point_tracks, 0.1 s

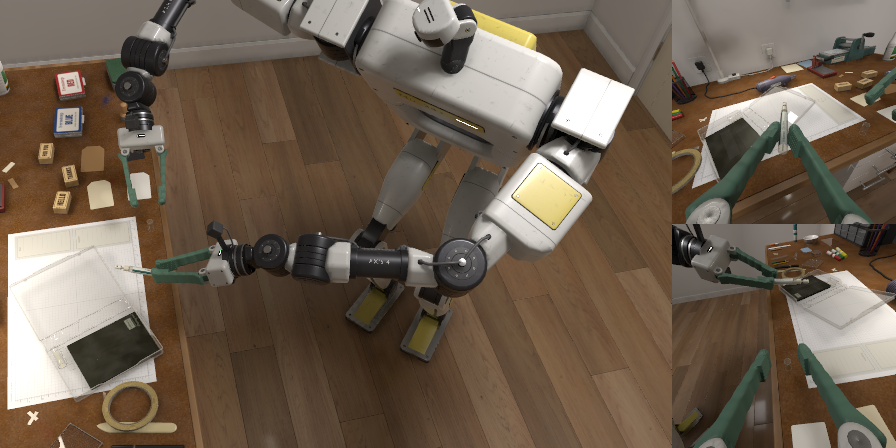R -420 -55 1683, 13 99 -7, -97 11 -23, 42. L -358 96 1540, -96 14 24, 12 -56 82, 11. Camera 1386, 9 -63 -77
0: (141.3, 145.5, 1.691)
1: (161.3, 196.9, 1.690)
2: (132.7, 199.6, 1.676)
10: (214.2, 262.8, 1.511)
11: (162.4, 265.4, 1.553)
12: (157.6, 274.8, 1.527)

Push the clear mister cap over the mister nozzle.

0: (142.5, 145.8, 1.707)
1: (160.7, 197.3, 1.706)
2: (132.4, 199.3, 1.695)
10: (214.3, 262.4, 1.512)
11: (161.5, 267.0, 1.548)
12: (158.6, 273.1, 1.531)
